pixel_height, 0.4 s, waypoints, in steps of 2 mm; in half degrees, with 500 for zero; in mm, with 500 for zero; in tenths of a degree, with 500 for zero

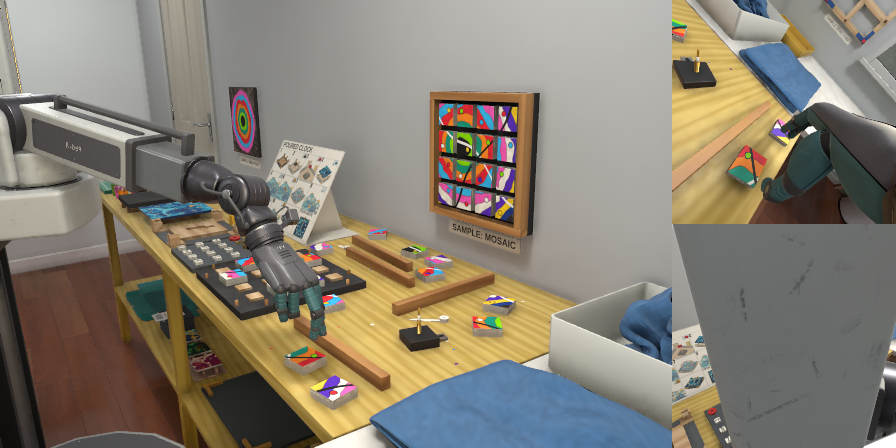R -75 400 863, 0 100 0, 68 0 -74, 72, tips 15 4 122, 23 91 123, 6 91 123, -8 31 78, -18 33 70. Base. Camera 1289, -1 26 96, 100 4 0

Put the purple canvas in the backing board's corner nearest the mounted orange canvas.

R300321444500500500500t500500500i500500500m500500500r500500500l500500500 B523429500
